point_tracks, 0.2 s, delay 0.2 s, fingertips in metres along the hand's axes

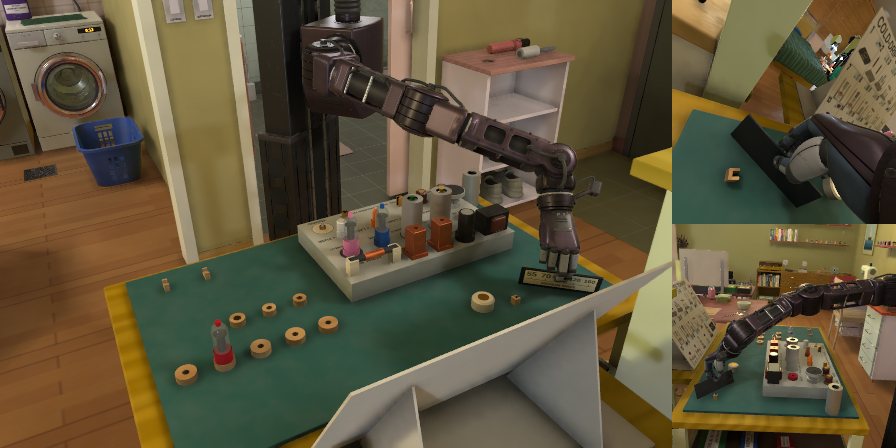R 408 91 1020, 4 87 49, -9 49 -87, 0, tips 14 38 101, 19 49 105, 4 47 103, -8 34 53, -18 33 48. Base. Camera 640, -4 -87 -49
0: (570.4, 214.8, 0.961)
1: (557.8, 269.6, 1.028)
2: (560.7, 275.8, 1.011)
3 thumb: (0.014, 0.038, 0.101)
4 index: (0.019, 0.049, 0.105)
5 middle: (0.004, 0.047, 0.103)
6 ring: (-0.008, 0.034, 0.053)
7 little: (-0.018, 0.033, 0.048)
base: (0.000, 0.000, 0.000)

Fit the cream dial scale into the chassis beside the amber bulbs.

0: (576.8, 179.9, 0.929)
1: (563.5, 238.9, 0.997)
2: (566.6, 244.7, 0.979)
3 thumb: (0.019, 0.071, 0.077)
4 index: (0.015, 0.025, 0.092)
5 middle: (0.004, 0.028, 0.092)
6 ring: (-0.008, 0.034, 0.050)
7 little: (-0.018, 0.033, 0.045)
